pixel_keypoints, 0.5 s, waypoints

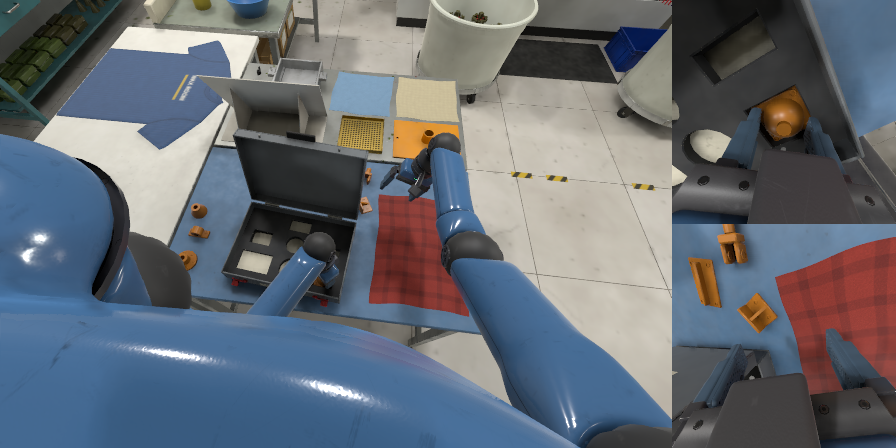R 196 -107 904, -33 37 87, 92 34 20, 94. L -38 160 873, 0 46 89, 62 69 -37, 53. Base. Camera 888, 0 -46 -89

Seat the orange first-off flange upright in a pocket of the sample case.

L464538462476576463462550465
